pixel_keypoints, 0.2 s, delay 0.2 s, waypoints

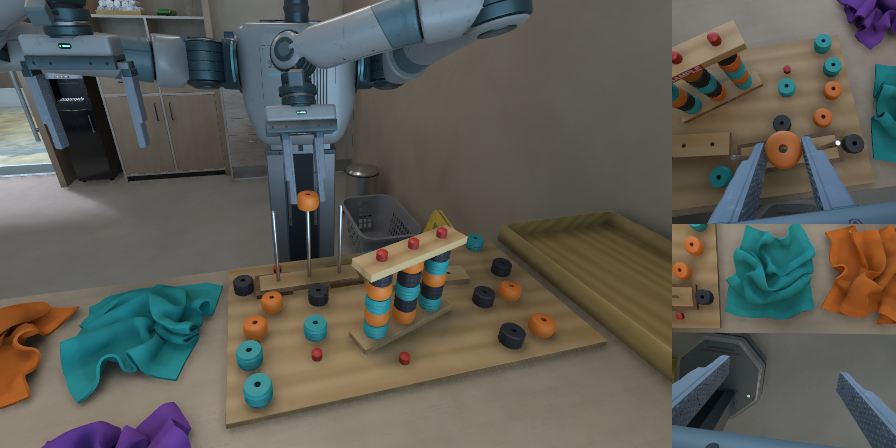R -416 -149 634, -1 87 49, -99 4 -10, 128. L -54 -52 677, 8 99 10, -97 10 -21, 42. Base. Camera 495, 2 -87 -48

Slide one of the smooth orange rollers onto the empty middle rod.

R246265500311373500223375500 L465369506457466508483463505 B499500500
